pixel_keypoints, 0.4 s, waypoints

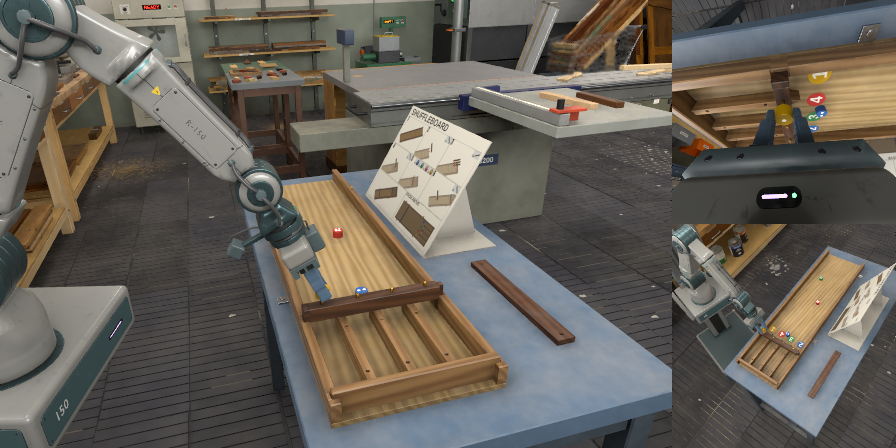R -25 113 875, 43 77 46, -22 -41 89, 24. Base. Camera 1419, -3 -91 -42

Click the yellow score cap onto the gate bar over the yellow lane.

R452521505486606509483591498 B500500500
